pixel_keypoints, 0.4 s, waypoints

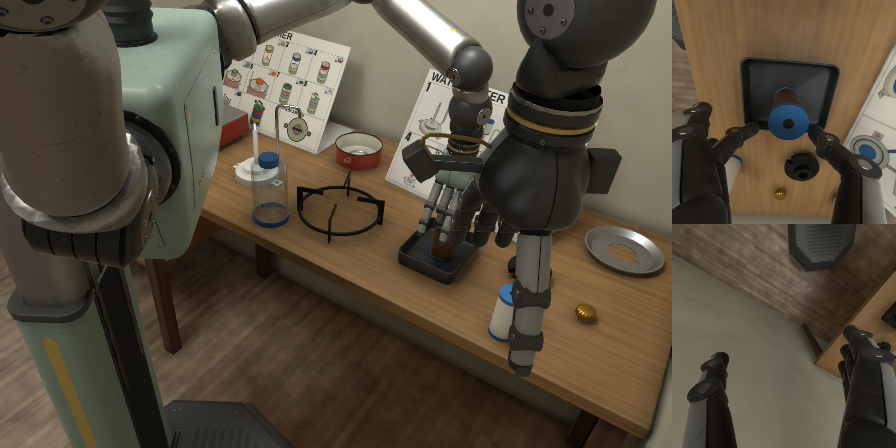R 140 52 470, -4 80 60, 0 -60 80, 126, tips 0 -75 145, 23 74 147, 0 74 147, -23 74 147. L 235 -19 1121, -2 80 60, 57 -48 67, 57, tips 0 38 144, 23 -85 142, 0 -37 147, -23 -84 142. Base. Camera 1550, 4 -80 -60

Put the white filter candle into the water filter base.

R698412497685693497644513498 L675465366670527382652566368t500507500i500483488m500493500r500482487 B500500500
